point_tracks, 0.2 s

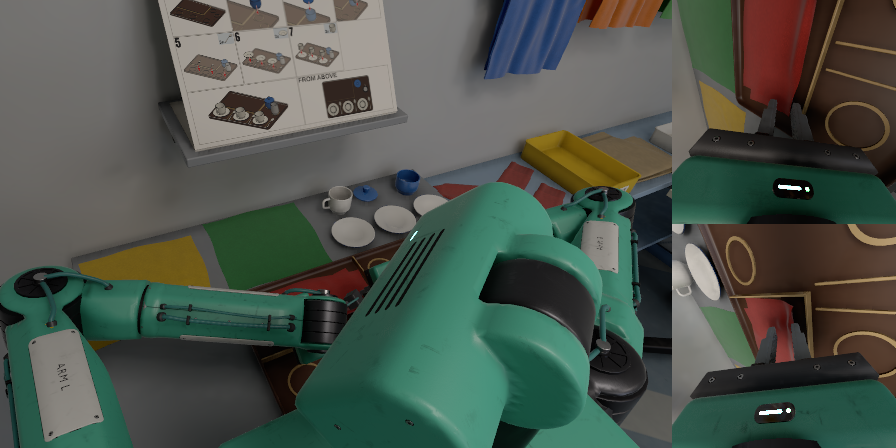R 68 157 943, -33 27 90, 35 93 -15, 22. L -90 204 860, -34 27 90, 34 93 -15, 22. Base. Camera 774, 8 -75 -65
0: (393.1, 290.0, 0.835)
1: (363.9, 288.5, 0.946)
2: (371.0, 307.6, 0.940)
10: (305.3, 326.4, 0.751)
11: (291.5, 340.9, 0.856)
12: (284.3, 319.8, 0.863)
base: (0.000, 0.000, 0.000)

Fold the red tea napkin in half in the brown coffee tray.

0: (390.0, 281.0, 0.840)
1: (362.5, 284.4, 0.952)
2: (370.1, 303.1, 0.943)
10: (302.3, 317.6, 0.758)
11: (290.5, 337.2, 0.860)
12: (283.0, 316.4, 0.869)
